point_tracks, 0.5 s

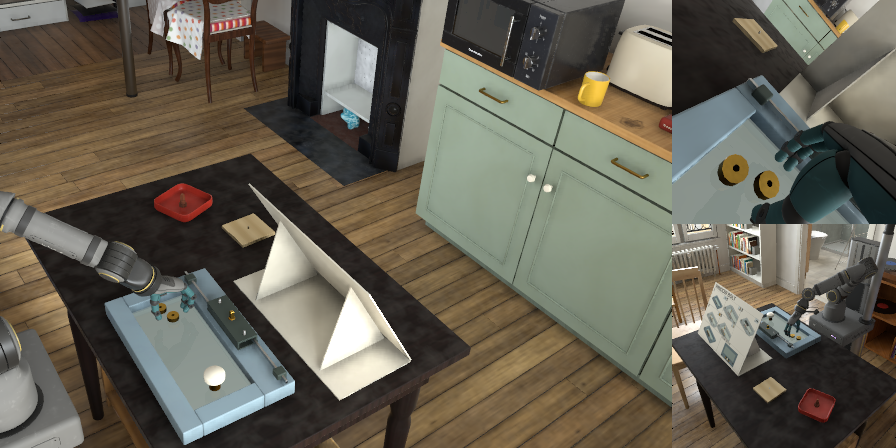R -352 186 1507, -8 80 59, 82 -29 49, 46, tips 13 9 105, 20 68 105, 6 68 105. Base. Camera 1851, 8 -80 -59
0: (167.3, 266.8, 1.436)
1: (156.5, 315.0, 1.491)
2: (185.2, 304.3, 1.524)
3: (0.013, 0.009, 0.105)
4: (0.020, 0.068, 0.105)
5: (0.006, 0.068, 0.105)
base: (0.000, 0.000, 0.000)

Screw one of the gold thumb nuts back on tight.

0: (168.2, 271.8, 1.445)
1: (160.9, 318.3, 1.504)
2: (182.4, 310.4, 1.528)
3: (0.014, 0.022, 0.104)
4: (0.019, 0.059, 0.104)
5: (0.005, 0.059, 0.104)
